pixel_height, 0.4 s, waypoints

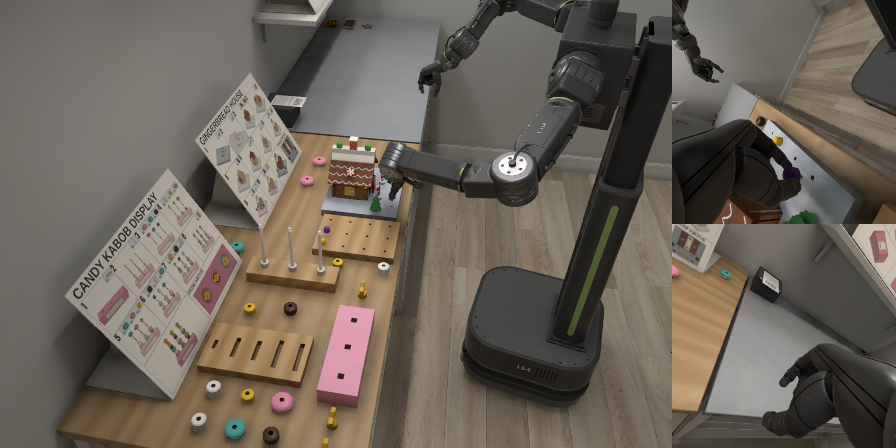R 293 806 1724, 0 100 0, -78 0 62, 20, tips 13 17 105, 13 62 106, 5 36 62, -8 34 56, -18 33 50. L 147 904 1289, -24 96 12, -44 0 -90, 5, tips 13 -27 104, 13 -51 106, 6 -38 53, -8 -36 47, -18 -35 43. Base. Camera 969, -1 62 79, 100 1 0

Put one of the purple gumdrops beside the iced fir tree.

R428091163500500500501t500500500m500500500r500500500l499500500 L392195058500501500495t500495499i500505499m500501503r500501502l501501502 B500500500
